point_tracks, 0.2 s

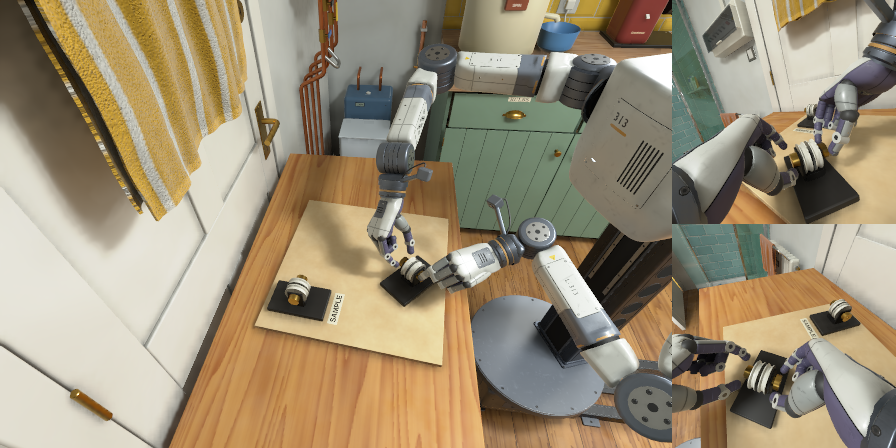R 152 73 842, 47 80 38, -75 59 -29, 19, tips 15 23 125, 15 71 125, 6 44 74, -10 40 66, -21 39 60. L 205 111 802, -62 45 64, 69 -6 72, 20, tips 15 -23 124, 15 -71 125, 7 -43 74, -10 -40 66, -21 -39 60. Camera 730, -4 -70 -71
0: (378.9, 212.6, 0.797)
1: (407.2, 249.5, 0.848)
2: (395.3, 259.9, 0.836)
3: (0.015, 0.023, 0.125)
4: (0.015, 0.071, 0.125)
5: (0.006, 0.044, 0.074)
6: (-0.010, 0.040, 0.066)
7: (-0.021, 0.039, 0.060)
10: (476.4, 251.7, 0.725)
11: (433.2, 272.2, 0.816)
12: (424.0, 275.0, 0.788)
13: (0.015, -0.023, 0.124)
14: (0.015, -0.071, 0.125)
15: (0.007, -0.043, 0.074)
16: (-0.010, -0.040, 0.066)
17: (-0.021, -0.039, 0.060)

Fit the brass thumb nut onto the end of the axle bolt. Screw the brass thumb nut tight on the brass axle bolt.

0: (378.7, 189.5, 0.793)
1: (406.8, 228.4, 0.844)
2: (393.5, 239.4, 0.830)
3: (0.015, 0.018, 0.125)
4: (0.015, 0.075, 0.125)
5: (0.006, 0.043, 0.074)
6: (-0.010, 0.040, 0.065)
7: (-0.021, 0.039, 0.059)
10: (492.7, 246.2, 0.677)
11: (448.2, 266.7, 0.776)
12: (436.9, 271.6, 0.746)
13: (0.015, -0.018, 0.124)
14: (0.015, -0.076, 0.125)
15: (0.007, -0.044, 0.074)
17: (-0.021, -0.039, 0.059)
